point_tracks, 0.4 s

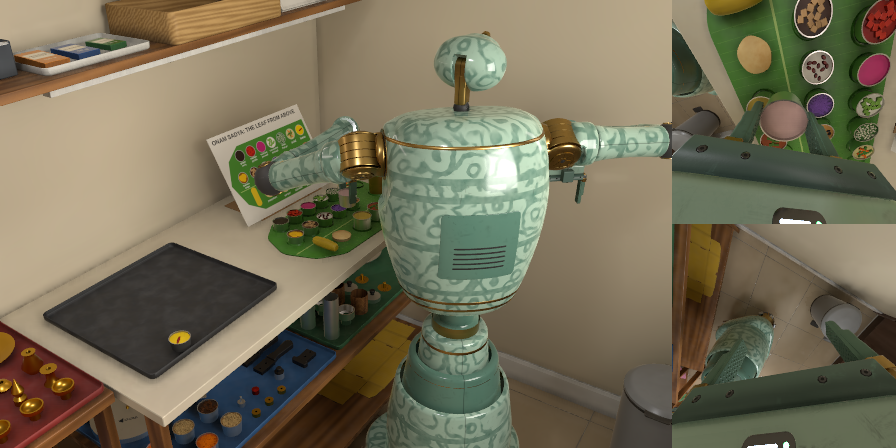R 672 -72 1995, 3 88 47, 100 -6 6, 110. L 35 -87 2027, 3 89 46, -43 -41 81, 57. Base. Camera 994, -3 -88 -47
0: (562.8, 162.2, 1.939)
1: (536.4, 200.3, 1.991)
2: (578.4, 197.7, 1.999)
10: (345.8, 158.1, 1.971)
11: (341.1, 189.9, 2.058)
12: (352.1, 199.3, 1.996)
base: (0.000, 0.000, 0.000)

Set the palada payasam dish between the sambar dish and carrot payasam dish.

0: (562.9, 162.3, 1.938)
1: (536.4, 200.3, 1.991)
2: (578.4, 197.7, 1.999)
10: (371.6, 150.0, 2.023)
11: (367.1, 181.6, 2.107)
12: (376.3, 189.7, 2.052)
